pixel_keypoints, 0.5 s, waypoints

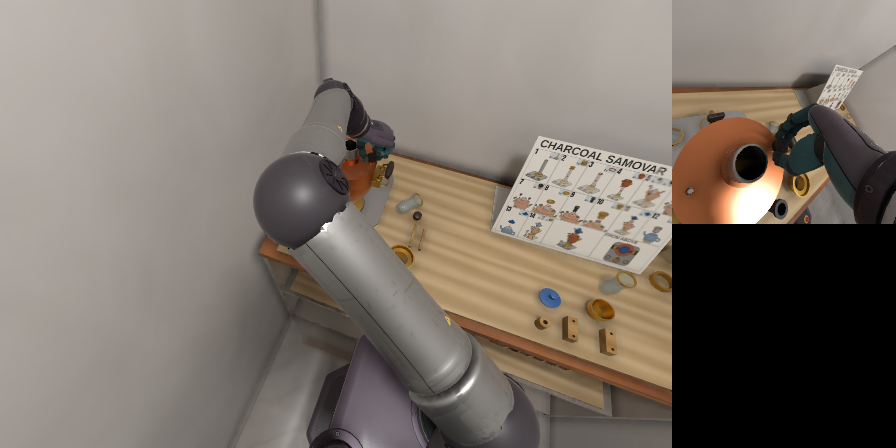R 94 -178 805, -1 51 86, 93 -30 19, 19, tips 15 29 124, 24 63 125, 7 64 125, -10 42 56, -22 42 51. Base. Camera 858, 0 -51 -86

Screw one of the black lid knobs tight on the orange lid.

R541342500531398503540396497t503519494i498490497m499490496r500501499l500500500 B500500500
